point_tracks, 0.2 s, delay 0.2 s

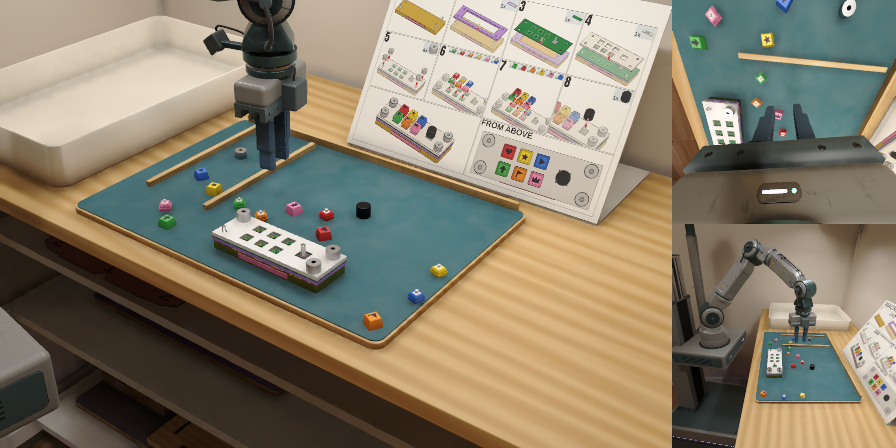R -83 -93 1251, 1 86 51, 45 -46 77, 26. Camera 1428, 0 -86 -52
0: (269.8, 70.1, 1.190)
1: (264.8, 160.9, 1.233)
2: (281.9, 147.3, 1.269)

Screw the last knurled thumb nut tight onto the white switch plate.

0: (246.1, 48.4, 1.265)
1: (255.6, 134.8, 1.308)
2: (245.6, 122.4, 1.344)
